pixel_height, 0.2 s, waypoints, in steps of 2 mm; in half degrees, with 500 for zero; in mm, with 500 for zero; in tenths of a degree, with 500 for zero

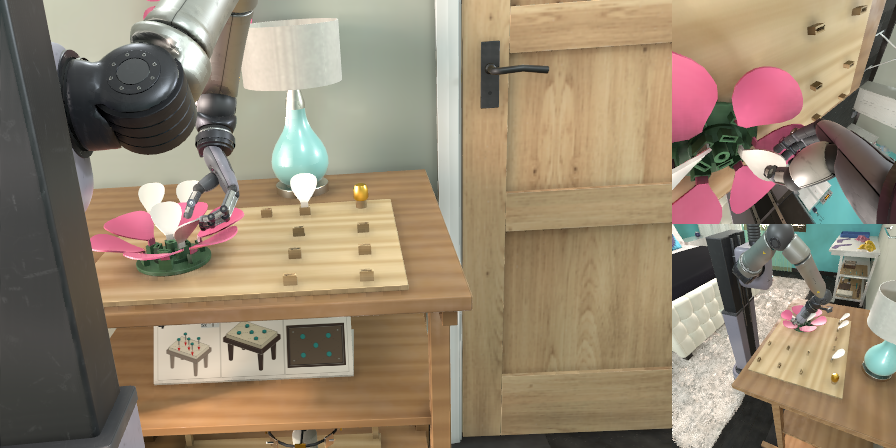R -248 348 1001, -60 57 -56, 79 53 -31, 18, tips 13 24 105, 18 55 106, 3 55 105, -11 55 102. Base. Camera 1237, -2 35 94, 100 7 0

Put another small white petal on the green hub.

R204208450500500500501t499499500i500500500m500500500r500500500
